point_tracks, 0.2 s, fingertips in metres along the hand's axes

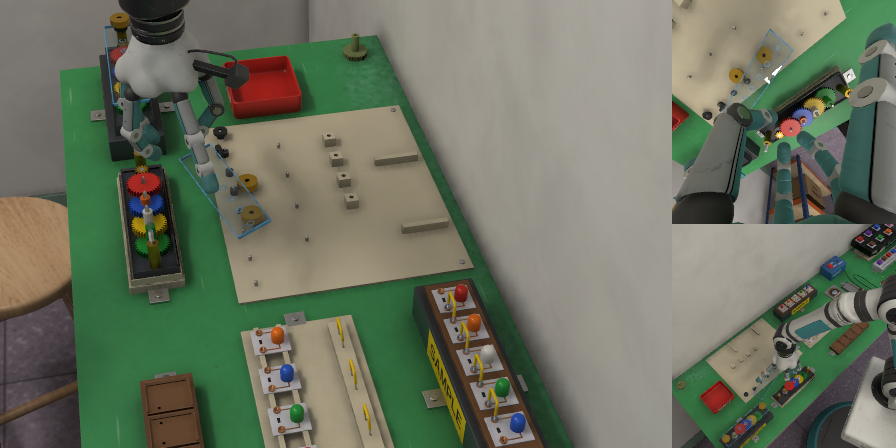R -198 -102 1288, -1 75 66, -98 12 -16, 34, tips 0 -26 147, 112 -36 130, 15 20 147, -14 20 147, -111 -36 131. Base. Camera 904, 1 -75 -66
0: (160.0, 52.9, 1.208)
1: (192.3, 135.8, 1.292)
2: (146.8, 140.9, 1.283)
3 thumb: (0.000, -0.026, 0.147)
4 index: (0.112, -0.036, 0.130)
5 middle: (0.015, 0.020, 0.147)
6 ring: (-0.014, 0.020, 0.147)
7 little: (-0.111, -0.036, 0.131)
base: (0.000, 0.000, 0.000)

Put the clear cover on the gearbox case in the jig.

0: (176.1, 58.1, 1.221)
1: (217.0, 136.8, 1.308)
2: (155.0, 148.0, 1.292)
3 thumb: (0.000, -0.036, 0.147)
5 middle: (0.021, 0.029, 0.147)
6 ring: (-0.021, 0.029, 0.146)
7 little: (-0.112, -0.036, 0.130)
